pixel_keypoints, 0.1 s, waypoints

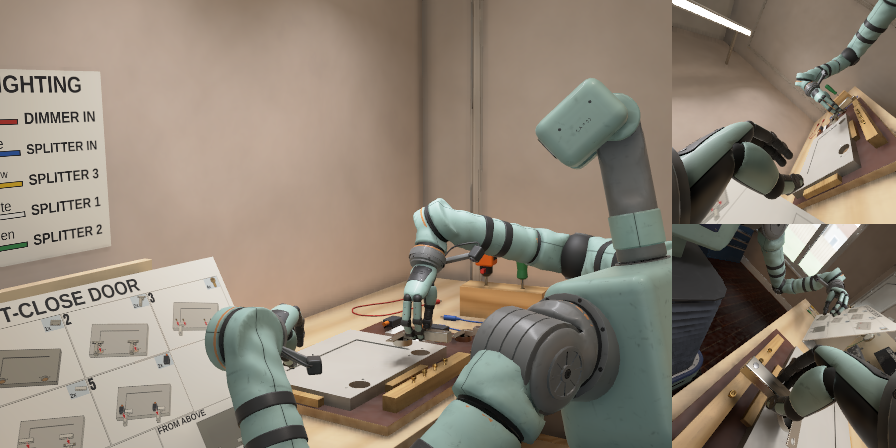R 148 187 1385, 6 99 13, -58 14 -80, 13, tips 12 25 104, 18 51 105, 4 51 105. L -60 179 1130, 13 66 74, -13 75 -65, 21, tips 13 -22 104, 18 -56 105, 4 -57 106. Base. Camera 490, -2 -99 -15

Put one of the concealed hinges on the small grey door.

R567567464571669464564674471t502517494i499489496m500495498 L442613501455709499459667502t500500500i500500500m500500500 B500501500
